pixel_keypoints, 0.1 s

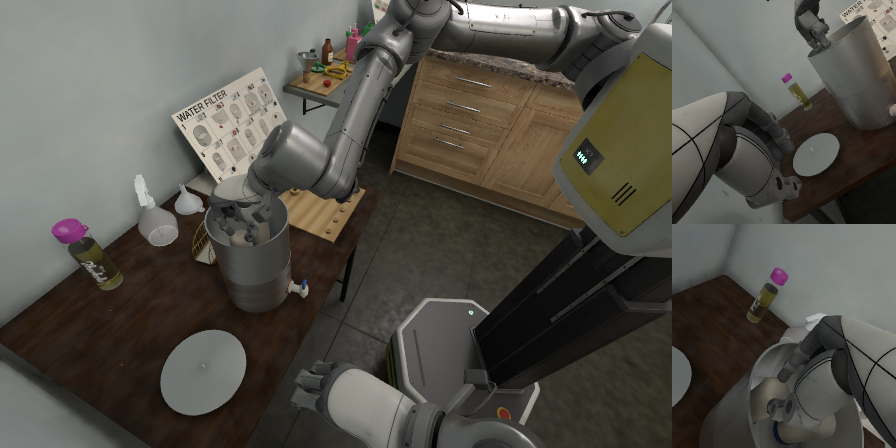R -188 17 591, -10 67 73, -94 -31 16, 11, tips 15 31 134, 17 69 135, 7 47 76, -11 44 68. L -12 245 437, -42 48 77, 80 60 6, 28, tips 15 -28 134, 25 -73 135, 7 -73 135, -11 -73 131. Base. Camera 710, 9 -67 -73

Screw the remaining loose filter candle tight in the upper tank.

R394451518408522516400515518t500507499i500493498m500500501r500500500 L531746501504769501475738501t500501500i500500500 B500500500
